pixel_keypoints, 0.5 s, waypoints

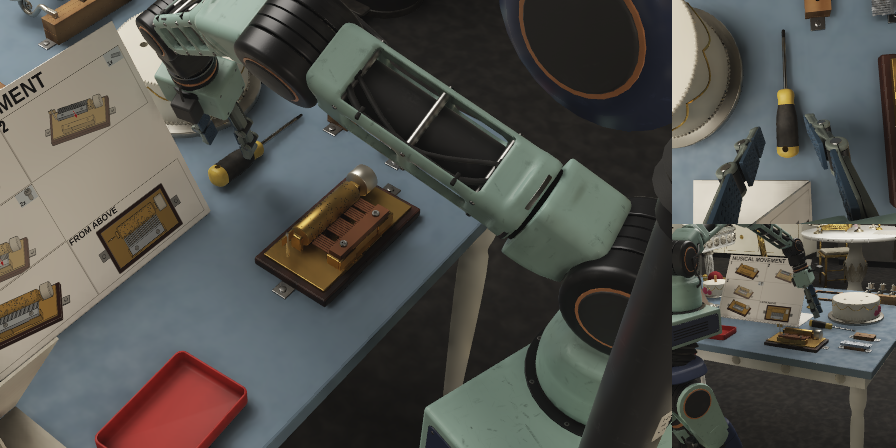R -156 -124 1491, 14 41 90, 90 34 -29, 54. Base. Camera 1859, 1 -68 -73

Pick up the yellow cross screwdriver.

R376342526374391524418415525 B500500500
